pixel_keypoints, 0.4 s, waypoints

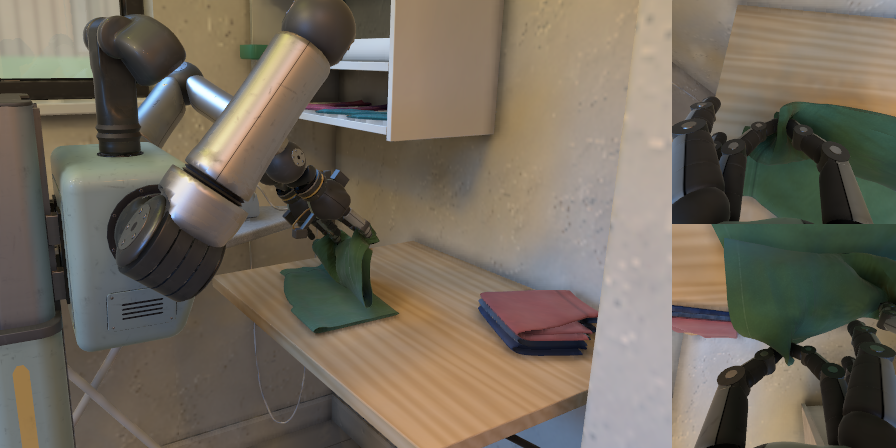R 53 13 1247, 62 53 57, -54 -23 81, 0, tips 0 -9 145, 23 78 145, 0 9 147, -23 78 145. L -7 28 1434, 56 63 53, 52 24 -82, 1, tips 0 9 145, 23 -78 145, 0 -10 147, -23 -78 145. Camera 499, 1 -97 -26

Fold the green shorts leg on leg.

R506455515544501518540498514t500529481i500500500m500454465r500501500 L474467509507515511504513507t500484492i500500500m500525487r500500500
